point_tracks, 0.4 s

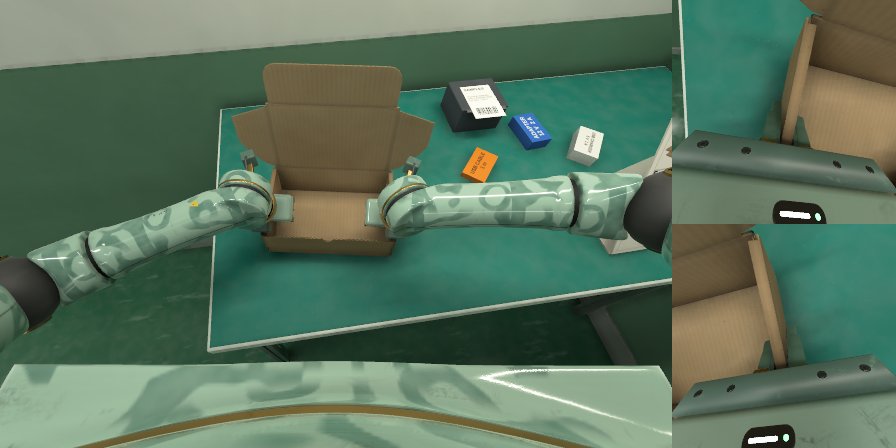R 112 -12 664, 2 6 100, 100 5 -3, 10. L -133 -26 671, 2 4 100, 100 4 -2, 9. Base. Camera 595, 0 -49 -87
0: (397.2, 211.9, 0.545)
1: (380.4, 217.2, 0.665)
2: (394.2, 217.8, 0.664)
10: (258.3, 205.5, 0.551)
11: (280.0, 211.1, 0.670)
12: (266.5, 210.6, 0.671)
base: (0.000, 0.000, 0.000)

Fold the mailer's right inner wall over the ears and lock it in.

0: (396.2, 217.3, 0.553)
1: (380.1, 216.4, 0.673)
2: (393.3, 217.0, 0.672)
10: (259.6, 209.1, 0.556)
11: (281.3, 213.5, 0.676)
12: (268.1, 212.9, 0.677)
